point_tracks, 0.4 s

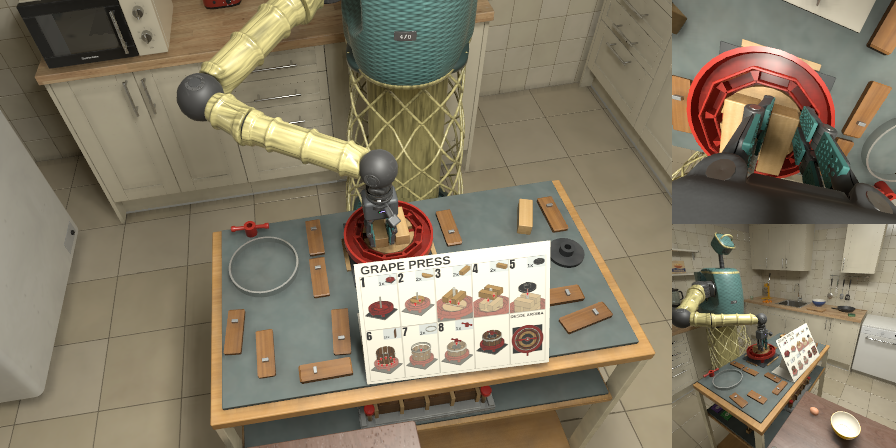R 114 26 1443, 8 64 76, -99 15 -2, 35. Base. Camera 2110, -8 -65 -76
0: (378.6, 201.3, 1.351)
1: (390.6, 231.5, 1.443)
2: (369.1, 234.8, 1.442)
base: (0.000, 0.000, 0.000)

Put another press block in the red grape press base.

0: (378.6, 201.2, 1.352)
1: (392.6, 231.2, 1.443)
2: (367.1, 235.1, 1.442)
